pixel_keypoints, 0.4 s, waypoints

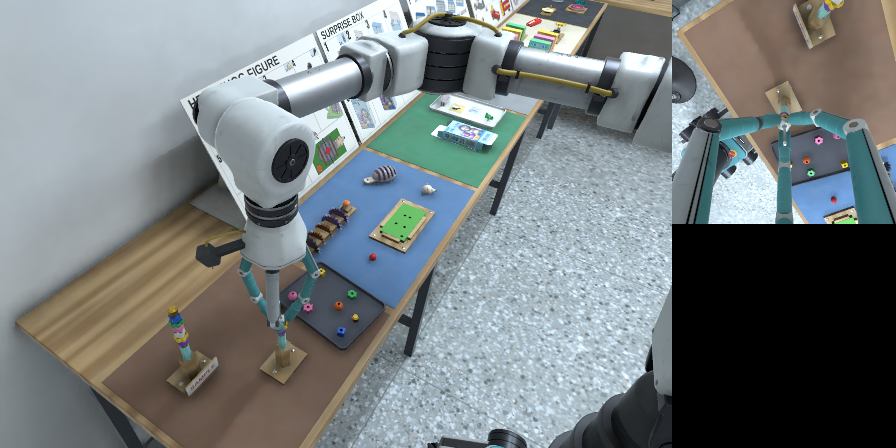R -81 136 668, -4 74 67, 0 -67 74, 11, tips 0 -10 199, 10 6 200, -11 7 200. Camera 671, 4 -74 -67

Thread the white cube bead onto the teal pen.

R439554500442655497444625502t500499500i501500500m498501500
